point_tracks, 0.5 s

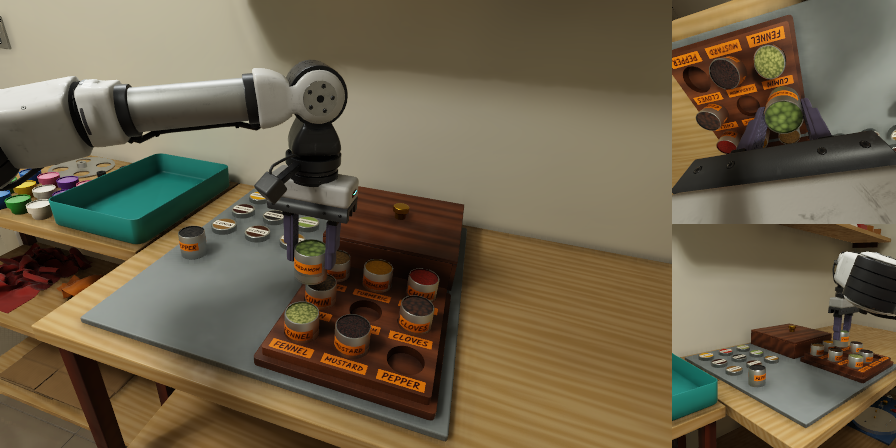R -35 44 565, -5 88 47, -95 -19 26, 47. Base. Camera 1302, 5 -88 -48
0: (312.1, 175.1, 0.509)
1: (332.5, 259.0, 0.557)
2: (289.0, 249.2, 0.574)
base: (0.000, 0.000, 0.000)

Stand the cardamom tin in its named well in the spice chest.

0: (373.2, 206.2, 0.522)
1: (382.3, 284.0, 0.573)
2: (349.5, 276.3, 0.586)
